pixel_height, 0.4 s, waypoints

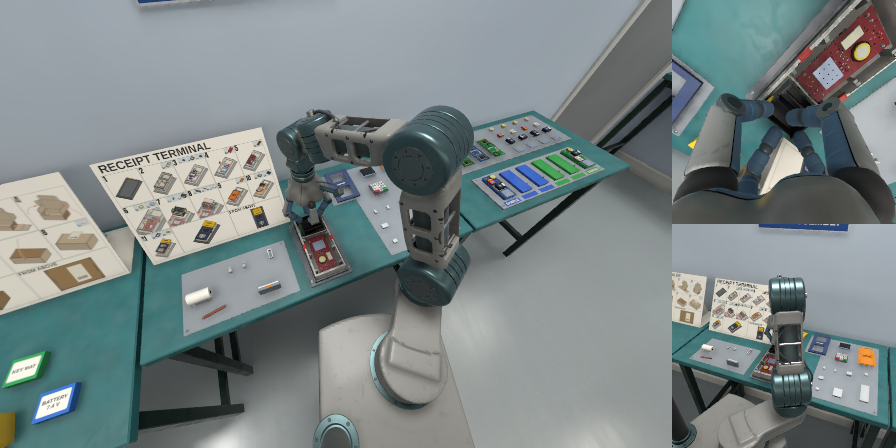R -83 564 449, 0 100 0, -92 0 -39, 45, tips 0 -31 157, 17 0 152, 0 33 157, -17 0 152. Base. Camera 637, 0 81 59, 100 0 0

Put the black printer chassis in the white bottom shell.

R309216062500500500485t500512496i500500500m500484494r501500500 B500500500
